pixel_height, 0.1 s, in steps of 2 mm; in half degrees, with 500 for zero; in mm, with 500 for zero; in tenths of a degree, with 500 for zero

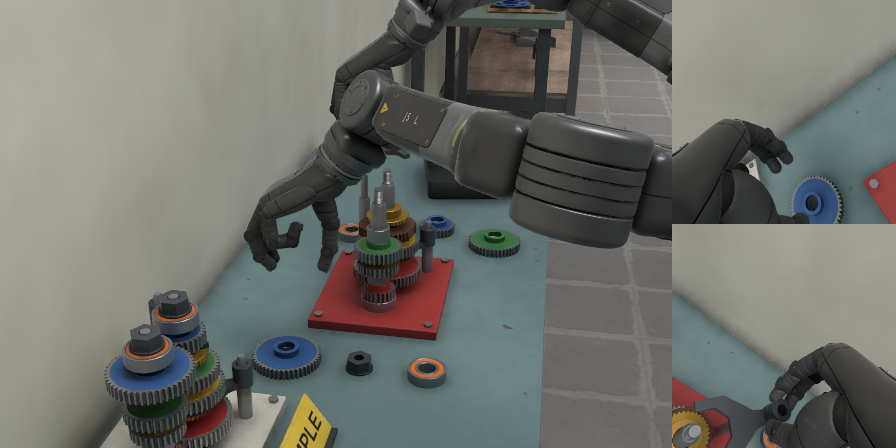R 30 398 1182, 0 100 0, -97 0 22, 13, tips 15 32 124, 24 61 125, 6 60 125, -10 42 57, -22 41 51. L -57 483 958, -1 100 0, 98 1 -22, 49, tips 15 -15 125, 24 -80 126, 6 -78 126, -10 -40 66, -21 -39 60. Base. Camera 1435, -1 42 91, 100 2 0

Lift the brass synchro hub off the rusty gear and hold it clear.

R364119518500500500487t502520493i498489496m500491496r500501499l500500500 L318216495500500500494t500498499i500503499m500502500r500500500l500500500 B500500500
